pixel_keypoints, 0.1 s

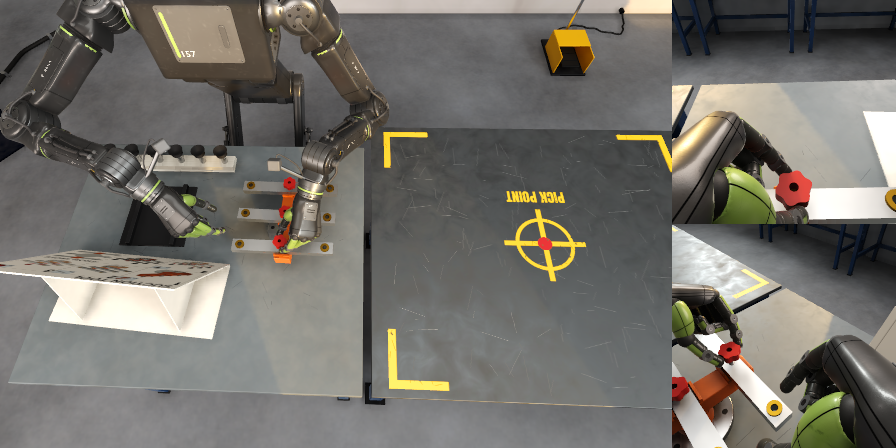R -276 -11 902, 53 13 84, 44 80 -41, 29, tips 15 16 124, 15 77 125, 6 44 74, -10 40 66, -21 39 60. L -128 42 933, -54 50 68, -23 -86 45, 17, tips 15 -24 124, 15 -65 126, 7 -45 63, -10 -43 56, -22 -42 51. Base. Camera 965, -3 -45 -89

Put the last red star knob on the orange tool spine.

R334479500377481499382502502t500500500m500500500r500500499l500500500 L470487502445520499447531506t501489498i502512497m500500500r500500500l501500500 B500500500
